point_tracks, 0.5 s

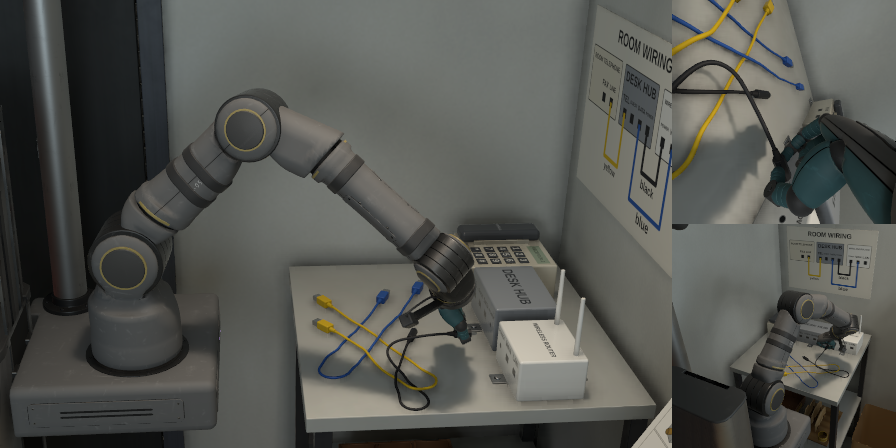R 192 170 1463, 40 82 41, -14 -39 91, 3, tips 15 27 90, 15 48 92, 6 37 55. Base. Camera 767, 2 -92 -39
0: (433.7, 271.8, 1.414)
1: (464.1, 339.1, 1.453)
2: (460.1, 331.6, 1.474)
3: (0.015, 0.027, 0.090)
4: (0.015, 0.048, 0.092)
5: (0.006, 0.037, 0.055)
base: (0.000, 0.000, 0.000)

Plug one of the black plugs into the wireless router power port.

0: (445.4, 281.6, 1.406)
1: (476.3, 348.1, 1.446)
2: (472.8, 341.4, 1.464)
3: (0.016, 0.030, 0.089)
4: (0.016, 0.045, 0.091)
5: (0.006, 0.037, 0.054)
